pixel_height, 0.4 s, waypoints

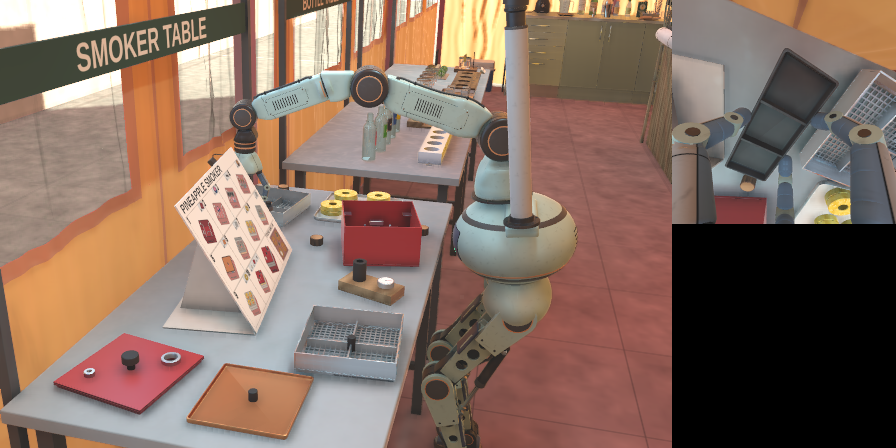R -241 689 1905, -1 100 0, 42 1 91, 71, tips 0 -50 146, 35 22 146, -34 22 146. Base. Camera 785, 1 37 93, 100 -2 0

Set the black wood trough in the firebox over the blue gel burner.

R273185137501451499485t500516498i496489498m505488498 B500500500
